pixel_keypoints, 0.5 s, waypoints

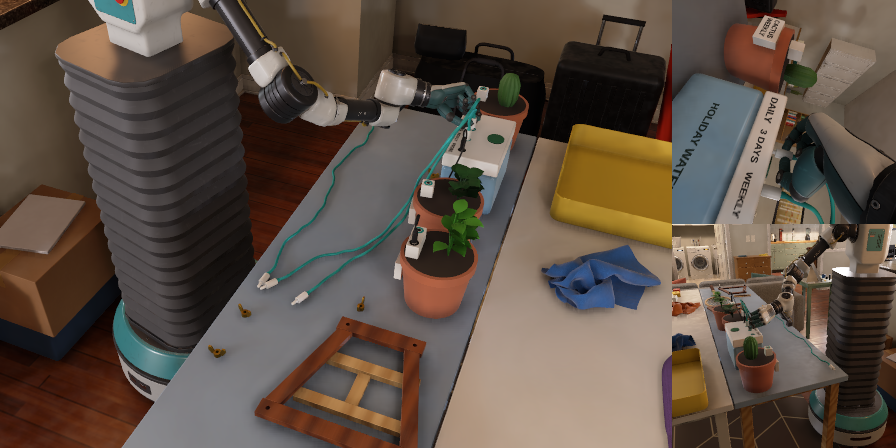R 337 -239 1689, 70 69 -19, 67 -54 51, 1, tips 14 35 106, 18 57 108, 6 46 62, -10 43 56, -22 42 51. Base. Camera 1844, 2 -77 -63

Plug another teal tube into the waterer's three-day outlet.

R600311503635361506639357503t506524483i508471475m500500500r500500500l501500500 B500500500
